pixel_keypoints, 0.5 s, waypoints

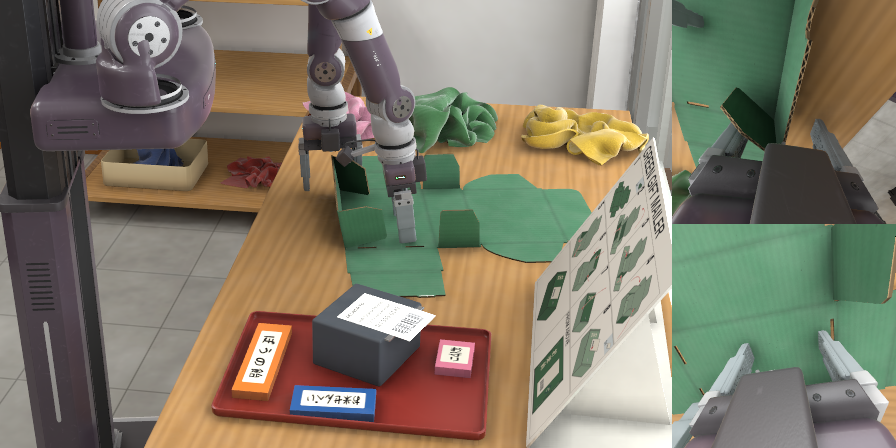R 118 -4 1944, 13 88 46, 5 45 -89, 94. L -7 -80 2066, 4 89 46, -100 6 -2, 83. Base. Camera 896, 0 -89 -45

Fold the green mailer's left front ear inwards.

R559410502563481502570525502 L507351485498443485515443485 B500500500
